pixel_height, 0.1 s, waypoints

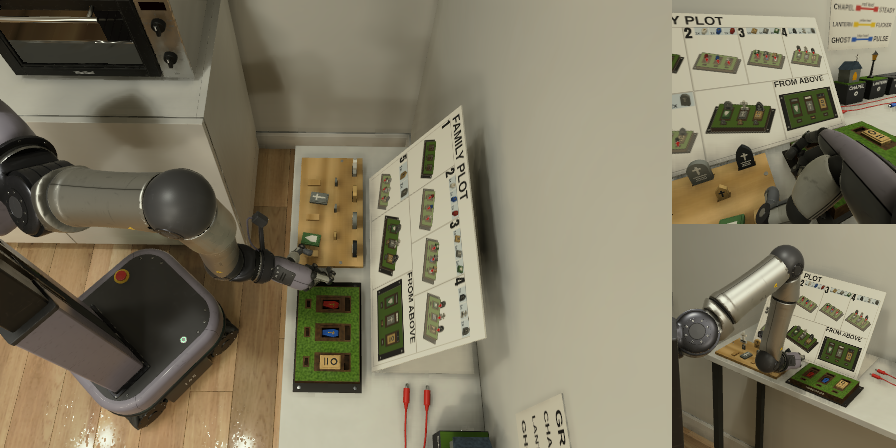R -28 1016 419, 55 60 58, 73 -1 -68, 25, tips 13 13 91, 13 66 92, 6 37 62, -8 34 55. Base. Camera 1065, 0 90 44, 100 0 0

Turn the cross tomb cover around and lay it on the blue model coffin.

R319235048492475505501t500500500i500500500m500500500r500500500 B500500501
